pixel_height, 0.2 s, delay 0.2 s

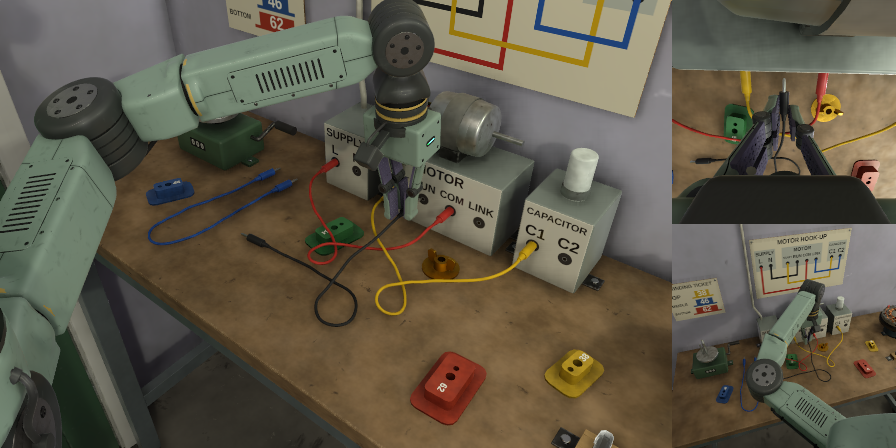R 82 479 666, 7 99 8, 77 0 -63, 11. Base. Camera 549, -2 61 79, 100 3 0

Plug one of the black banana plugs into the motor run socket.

R404205065500501500489 B500500500
